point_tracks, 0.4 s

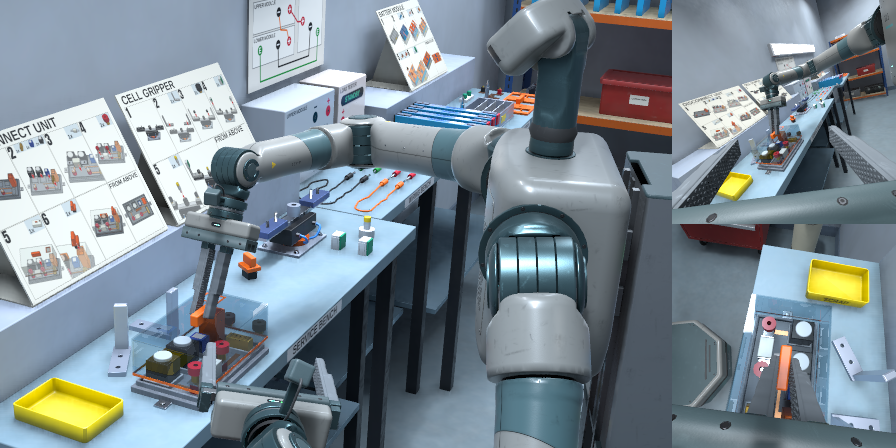R -234 152 1672, -22 97 -6, -91 -18 37, 16. L -90 175 1201, -12 -29 95, 97 17 17, 128. Base. Camera 868, 4 -93 -36
0: (217.5, 242.9, 1.679)
1: (210.8, 311.6, 1.665)
2: (193.3, 307.3, 1.678)
10: (269.0, 406.7, 1.087)
11: (321.1, 369.9, 1.214)
12: (205.9, 353.2, 1.188)
base: (0.000, 0.000, 0.000)

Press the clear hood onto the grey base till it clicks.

0: (216.9, 249.3, 1.684)
1: (206.6, 316.9, 1.672)
2: (196.7, 314.5, 1.679)
10: (269.0, 406.6, 1.087)
11: (321.1, 369.9, 1.214)
12: (205.9, 353.1, 1.189)
